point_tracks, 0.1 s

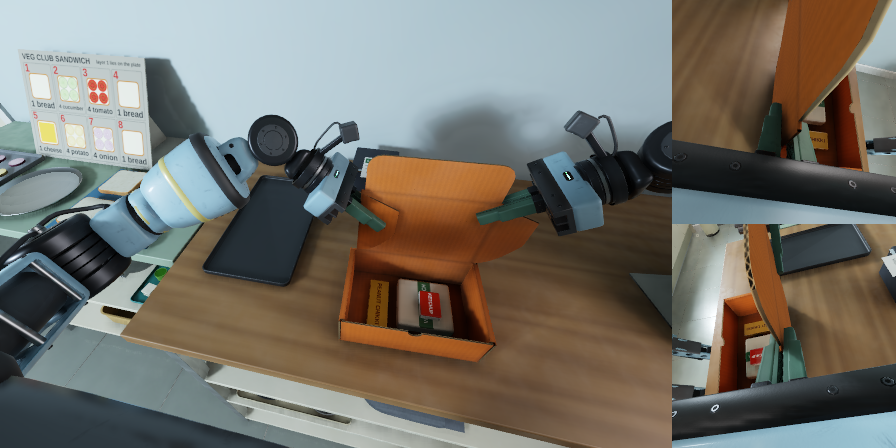R 230 -15 433, -81 30 51, 17 -70 69, 2. L 70 -6 477, 78 55 29, -23 69 -69, 7. Base. Camera 492, 0 -70 -71
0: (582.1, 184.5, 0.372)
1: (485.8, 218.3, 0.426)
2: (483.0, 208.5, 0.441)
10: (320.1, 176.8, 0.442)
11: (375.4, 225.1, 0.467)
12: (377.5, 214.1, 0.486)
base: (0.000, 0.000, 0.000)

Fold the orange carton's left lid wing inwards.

0: (578.2, 186.9, 0.375)
1: (482.7, 219.3, 0.430)
2: (480.4, 210.4, 0.444)
10: (322.5, 178.9, 0.444)
11: (378.0, 225.3, 0.471)
12: (379.5, 217.2, 0.485)
